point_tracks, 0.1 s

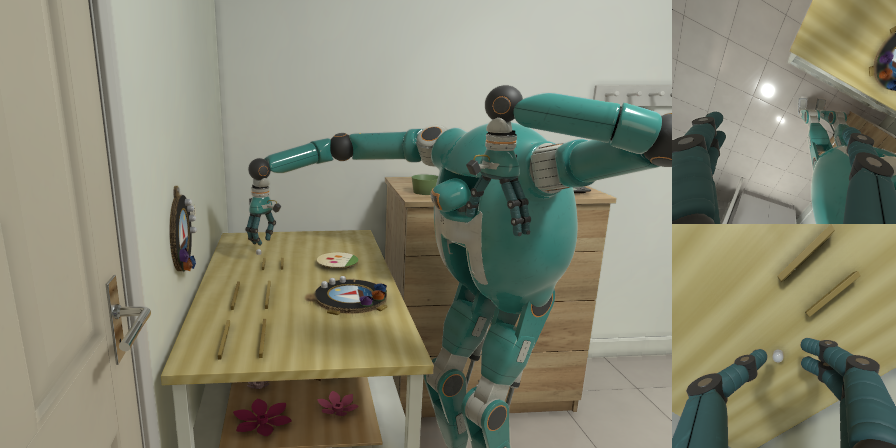R -247 48 1797, 0 96 28, -55 23 -80, 37, tips 0 -27 146, 12 26 146, -12 27 146. L 331 -11 1115, 1 96 29, -47 -25 85, 126, tips 0 75 145, 12 -74 147, -12 -74 147. Base. Camera 619, 0 -96 -28
0: (260.0, 202.6, 1.764)
1: (267.0, 235.1, 1.820)
2: (255.8, 239.4, 1.774)
3: (0.000, -0.027, 0.146)
4: (0.012, 0.026, 0.146)
5: (-0.012, 0.027, 0.146)
10: (498.3, 160.8, 1.080)
11: (470.0, 209.8, 1.177)
12: (520.4, 226.8, 1.053)
13: (0.000, 0.075, 0.145)
14: (0.012, -0.074, 0.147)
15: (-0.012, -0.074, 0.147)
base: (0.000, 0.000, 0.000)

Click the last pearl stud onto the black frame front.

0: (256.3, 202.5, 1.781)
1: (261.7, 234.6, 1.840)
2: (253.3, 239.2, 1.789)
3: (0.000, -0.027, 0.145)
10: (498.3, 161.0, 1.080)
11: (470.0, 210.0, 1.177)
12: (520.4, 227.0, 1.053)
